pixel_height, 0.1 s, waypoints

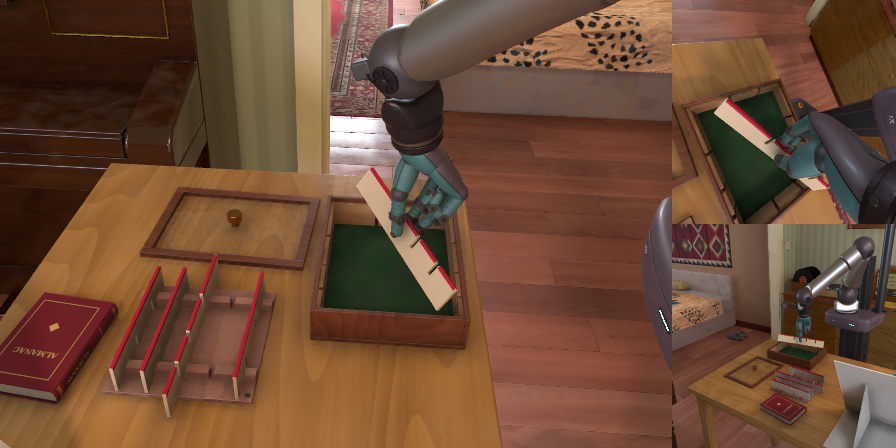R 93 493 671, -33 93 -17, 82 37 44, 0, tips 15 39 124, 24 54 125, 7 54 125, -10 42 56, -22 42 51. Camera 589, 1 59 81, 100 -1 0

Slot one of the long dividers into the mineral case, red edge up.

R413224096502530464501t502516494i498493497m499492496r501499501l501500500
